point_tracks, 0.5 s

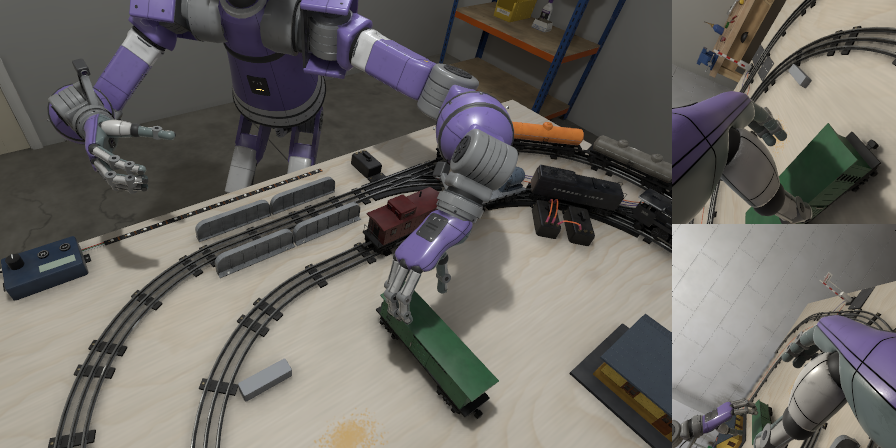R -290 -113 680, 98 19 -5, -17 71 -68, 84, tips 15 -2 125, 21 96 126, 4 98 125, -12 98 122. L 129 111 655, 11 89 45, 86 -31 40, 75, tips 15 -3 125, 21 -92 125, 4 -94 125, -12 -93 122. Camera 642, 7 -71 -70
0: (80.1, 138.5, 0.686)
1: (166.4, 133.2, 0.715)
2: (135.8, 172.3, 0.644)
3: (0.015, -0.002, 0.125)
4: (0.021, 0.096, 0.126)
5: (0.004, 0.098, 0.125)
6: (-0.012, 0.098, 0.122)
10: (417.7, 226.1, 0.601)
11: (442.8, 283.9, 0.675)
12: (394.4, 307.4, 0.636)
13: (0.015, -0.003, 0.125)
14: (0.021, -0.092, 0.125)
15: (0.004, -0.094, 0.125)
16: (-0.012, -0.093, 0.122)

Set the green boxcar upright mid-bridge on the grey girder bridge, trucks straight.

0: (114.0, 156.2, 0.666)
1: (201.8, 160.5, 0.703)
2: (172.4, 200.9, 0.632)
3: (0.015, -0.002, 0.124)
4: (0.021, 0.095, 0.126)
5: (0.004, 0.096, 0.125)
6: (-0.012, 0.096, 0.122)
10: (414.4, 246.1, 0.624)
11: (435.4, 301.7, 0.694)
12: (396.2, 321.4, 0.662)
13: (0.015, -0.009, 0.125)
14: (0.021, -0.087, 0.126)
15: (0.004, -0.088, 0.125)
16: (-0.012, -0.090, 0.122)
